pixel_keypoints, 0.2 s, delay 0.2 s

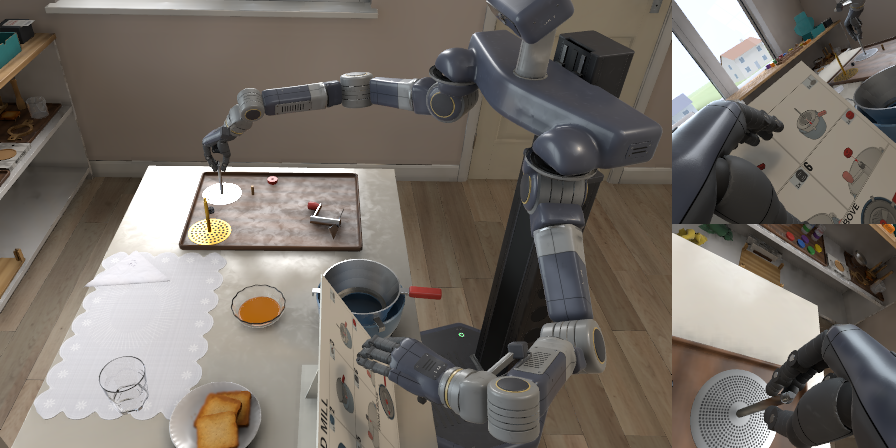R -341 -169 1676, -1 79 61, -94 -22 26, 8, tips 15 33 125, 24 55 126, 6 56 126, -10 40 66, -21 39 60. L 102 245 954, -30 44 85, 69 71 -12, 96, tips 15 12 123, 21 -106 124, 4 -106 125, -13 -107 122, -28 -104 102. Base. Camera 992, 2 -80 -61

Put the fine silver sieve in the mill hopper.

R378357500386414501380411499t500506499i500493498m500496500r500500500l500500500 L592692500 B500500500
